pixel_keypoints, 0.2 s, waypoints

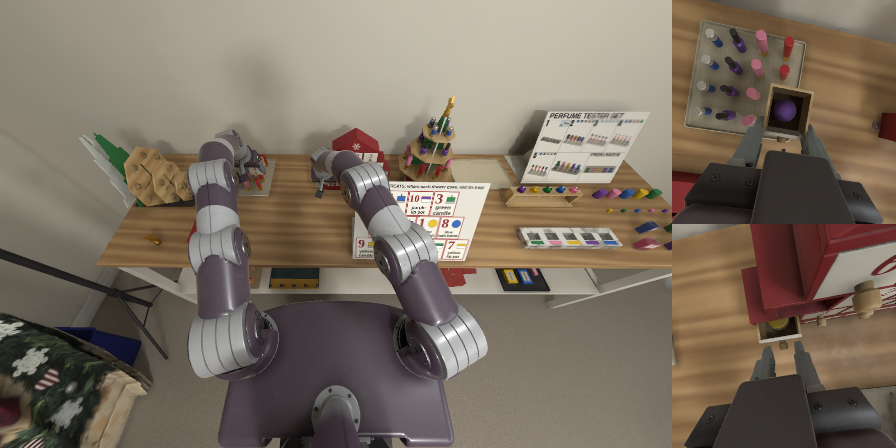R -42 -172 927, 0 13 99, 100 0 0, 30. L -335 -227 927, 1 15 99, 100 0 -1, 52. Base. Head 0 57. Camera 785, 0 -54 -84

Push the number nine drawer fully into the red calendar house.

R488421501483436501495436501 L407398500426417500412417500 B500500500
